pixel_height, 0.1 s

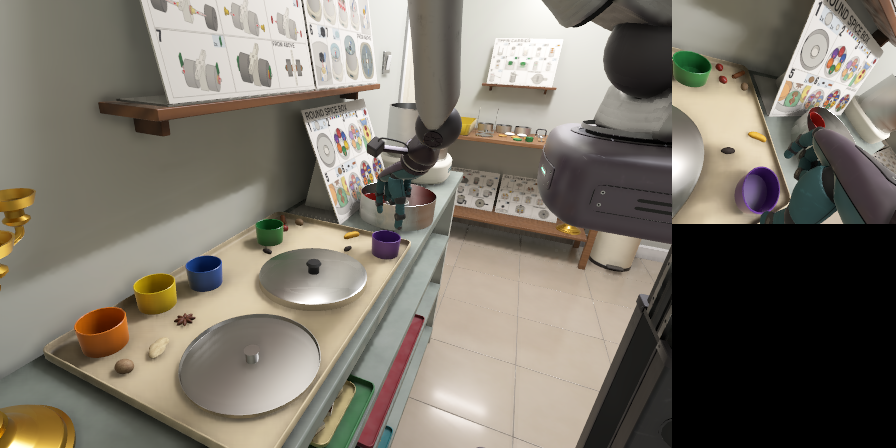R 126 305 759, 0 100 0, -33 0 95, 49, tips 15 3 124, 15 90 125, 6 44 74, -10 40 66, -22 39 59. Base. Camera 400, 2 40 92, 100 -4 0

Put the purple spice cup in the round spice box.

R388215096500499500499t500500500i500500500m500500499r500500500l500500500 B500500500
